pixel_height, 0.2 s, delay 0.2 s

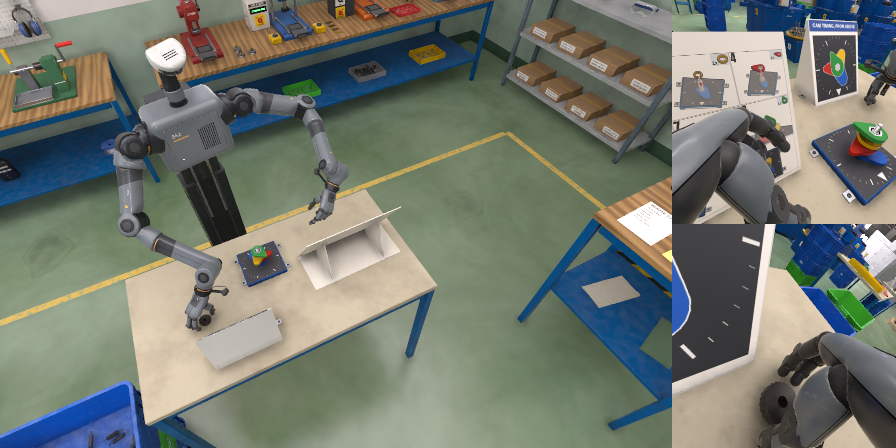R -574 1394 664, 0 100 1, -60 1 -80, 60, tips 17 9 124, 27 86 125, 6 85 125, -13 40 66. L -149 1243 1069, -67 74 -5, -20 -12 97, 43, tips 17 -6 123, 27 -87 125, 6 -43 75, -13 -40 67. Base. Camera 1415, -3 77 63, 100 4 0

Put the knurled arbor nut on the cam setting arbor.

R204319021500500500492t500504500i500496500m500495500r500500500 L311214172500500500499t500501500i501499500m500500500r500500500 B500500500
